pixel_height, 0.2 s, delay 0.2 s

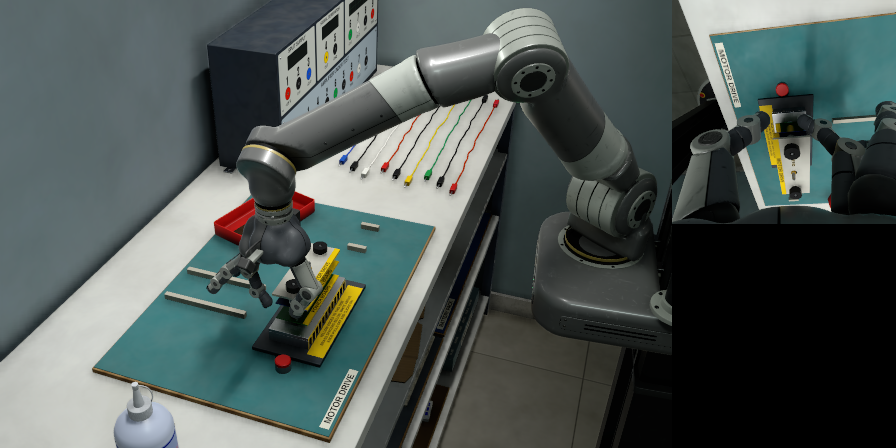R -103 836 1023, 1 100 0, -87 0 49, 37, tips 0 -31 175, 30 119 162, 0 29 178, -30 116 164. Base. Camera 992, -1 55 83, 100 1 0

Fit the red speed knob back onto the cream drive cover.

R280340079500484500501t500500500i500505496m500500499r500508494 B500500500
